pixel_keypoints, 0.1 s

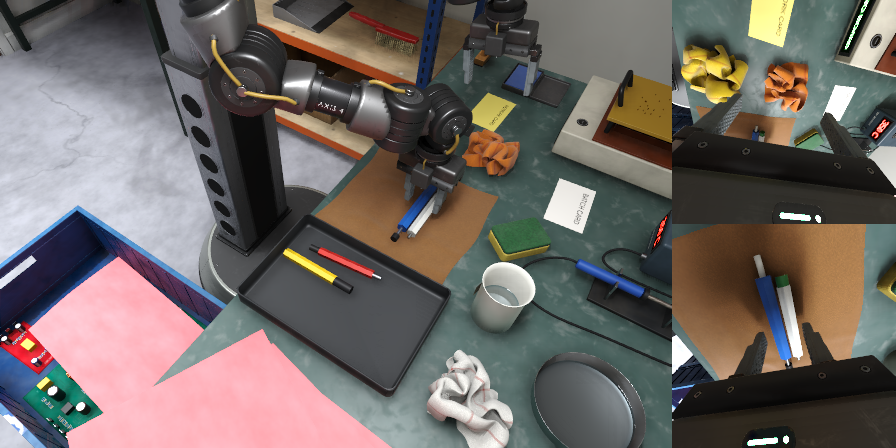R 169 -47 916, 0 62 79, 82 45 -35, 50. L 319 -280 933, 14 68 72, 81 33 -48, 110. Base. Camera 741, 0 -61 -79

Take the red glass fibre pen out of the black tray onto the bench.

R593390486570447488598471487 L666198500 B500500500
